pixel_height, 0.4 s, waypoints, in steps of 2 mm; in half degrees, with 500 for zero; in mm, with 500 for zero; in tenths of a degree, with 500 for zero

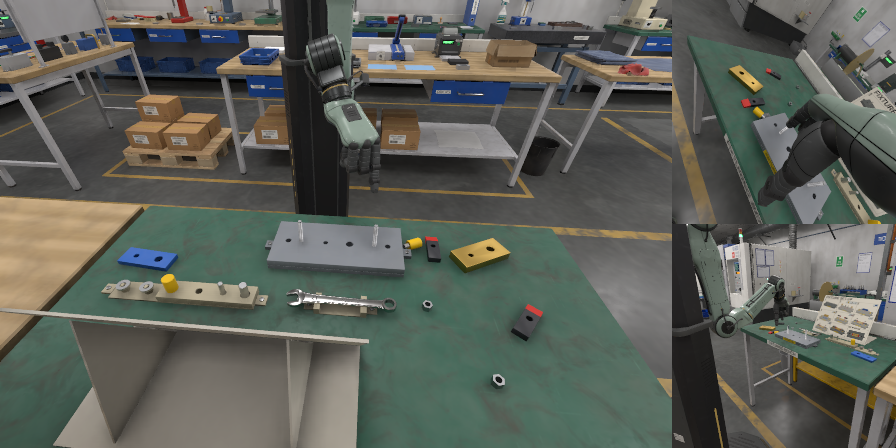R 54 369 653, 0 100 0, 49 0 -87, 81, tips 20 -13 148, 20 121 150, 8 52 89, -13 48 80. Base. Camera 1367, 0 62 78, 100 0 0

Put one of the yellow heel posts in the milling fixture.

R363169505497501505476t500520501i500487500m500500500r500500500 B500500500
